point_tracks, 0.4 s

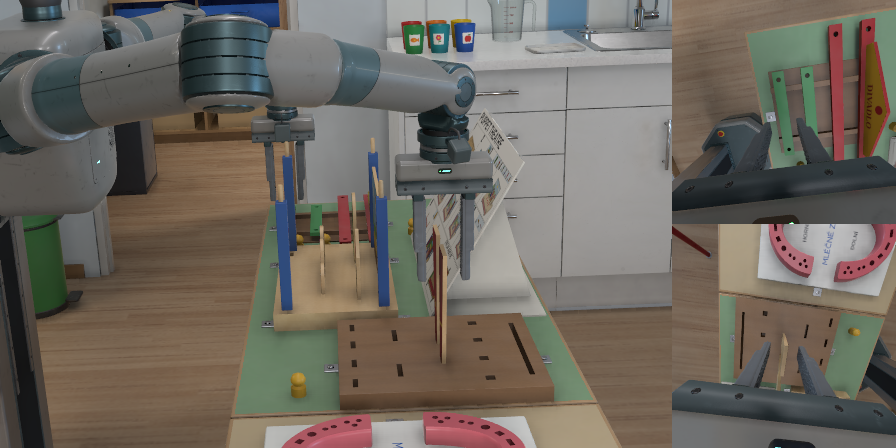R 151 65 1438, 3 95 32, -100 3 1, 49. L -103 -63 2154, 4 95 31, 100 -4 0, 46. Base. Camera 660, -4 -95 -31
0: (442.2, 187.4, 1.400)
1: (466.9, 268.4, 1.438)
2: (417.8, 270.1, 1.438)
10: (282.8, 137.3, 2.117)
11: (301.7, 192.2, 2.154)
12: (270.3, 193.5, 2.154)
base: (0.000, 0.000, 0.000)

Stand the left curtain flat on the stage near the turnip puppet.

0: (441.4, 197.4, 1.405)
1: (466.5, 277.7, 1.443)
2: (417.5, 279.6, 1.443)
10: (282.7, 137.4, 2.117)
11: (301.6, 192.2, 2.154)
12: (270.3, 193.6, 2.154)
